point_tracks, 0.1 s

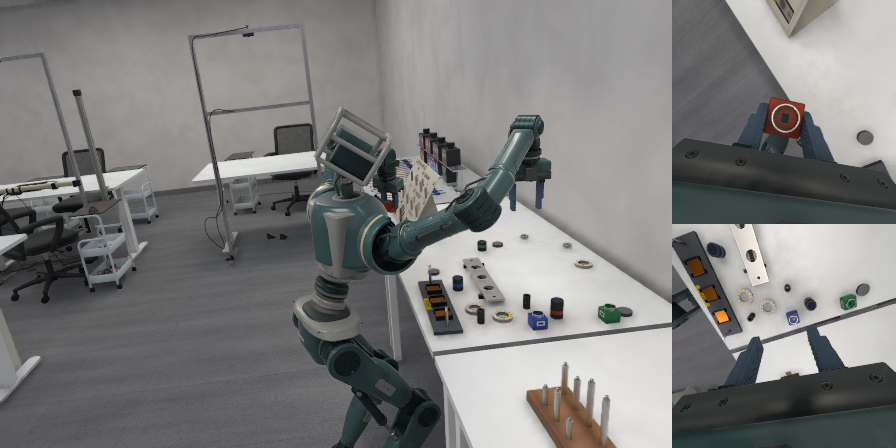R 510 -51 1297, 11 94 33, 99 -8 -9, 56. L 205 -74 1816, 15 79 60, 73 32 -61, 39. Base. Camera 747, -11 -94 -32
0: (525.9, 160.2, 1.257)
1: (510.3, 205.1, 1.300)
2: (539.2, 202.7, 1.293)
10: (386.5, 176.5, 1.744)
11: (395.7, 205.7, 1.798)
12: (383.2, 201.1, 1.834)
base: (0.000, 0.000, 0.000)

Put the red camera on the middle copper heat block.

0: (526.0, 160.1, 1.257)
1: (510.4, 205.0, 1.300)
2: (539.3, 202.7, 1.293)
10: (390.2, 179.9, 1.707)
11: (397.3, 211.5, 1.750)
12: (389.1, 206.7, 1.788)
